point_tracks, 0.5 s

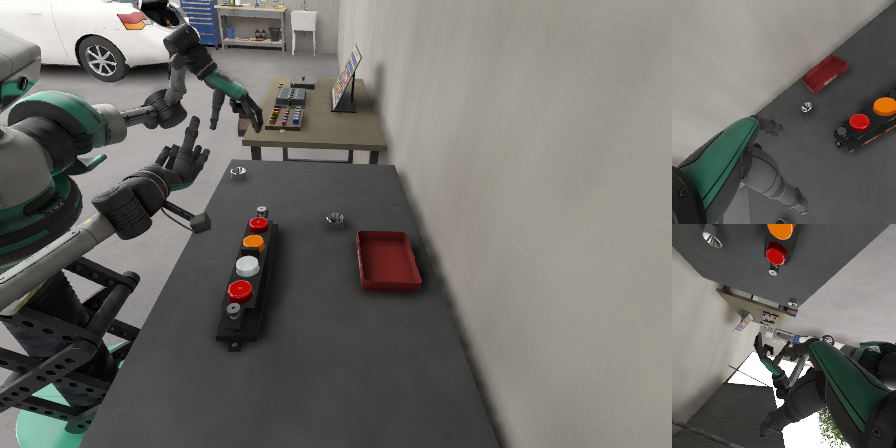R -264 -163 647, 29 -90 32, -27 24 93, 96, tips 15 -12 123, 24 105 124, 6 106 125, -10 40 66, -21 39 60. L -267 -259 898, -5 81 58, -100 -3 -5, 96, tips 15 12 123, 24 -105 124, 6 -106 125, -10 -40 66, -21 -39 60. Base. Camera 596, 5 -81 -58
0: (169.6, 192.9, 0.609)
1: (193.5, 122.3, 0.593)
2: (200.4, 151.3, 0.701)
3: (0.015, -0.012, 0.123)
4: (0.024, 0.105, 0.124)
5: (0.006, 0.106, 0.125)
6: (-0.010, 0.040, 0.066)
7: (-0.021, 0.039, 0.060)
10: (228.6, 77.6, 0.828)
11: (212.5, 124.7, 0.895)
12: (256.7, 126.4, 0.900)
13: (0.015, 0.012, 0.123)
14: (0.024, -0.105, 0.124)
15: (0.006, -0.106, 0.125)
16: (-0.010, -0.040, 0.066)
17: (-0.021, -0.039, 0.060)
base: (0.000, 0.000, 0.000)

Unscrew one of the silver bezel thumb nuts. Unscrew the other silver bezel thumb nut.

0: (194.9, 176.1, 0.578)
1: (266.1, 199.6, 0.561)
2: (266.5, 160.0, 0.643)
4: (0.023, 0.106, 0.124)
10: (228.6, 77.6, 0.828)
11: (212.5, 124.6, 0.895)
12: (256.6, 126.4, 0.900)
14: (0.024, -0.106, 0.124)
